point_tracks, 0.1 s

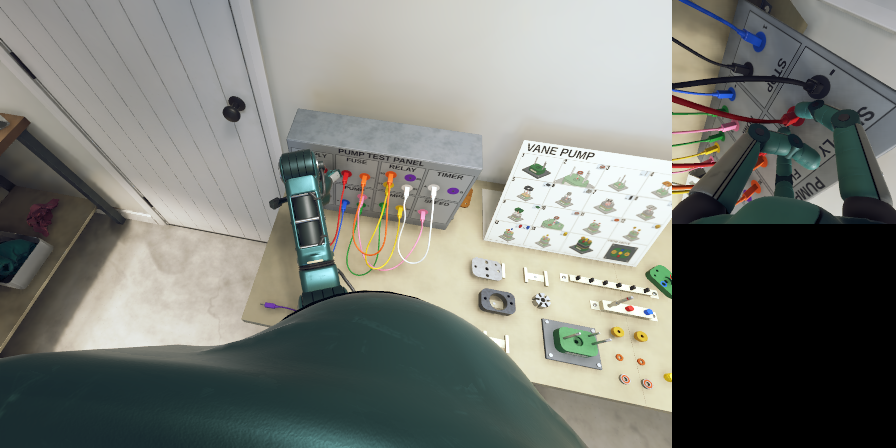R -39 -118 833, 16 -36 92, 12 -92 -38, 35, tips 0 29 105, 21 12 152, -21 12 153. Base. Head 18 61. Camera 1713, 0 -49 -87
0: (309.0, 189.3, 0.723)
1: (318.8, 187.3, 0.844)
2: (321.0, 166.6, 0.823)
3: (0.000, 0.029, 0.105)
4: (0.021, 0.012, 0.152)
5: (-0.021, 0.012, 0.153)
base: (0.000, 0.000, 0.000)
head: (0.321, 1.057)

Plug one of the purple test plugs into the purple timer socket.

0: (308.7, 189.3, 0.720)
1: (318.5, 187.2, 0.841)
2: (320.7, 166.6, 0.821)
3: (0.000, 0.029, 0.106)
4: (0.020, 0.011, 0.152)
5: (-0.021, 0.011, 0.153)
head: (0.319, 1.056)
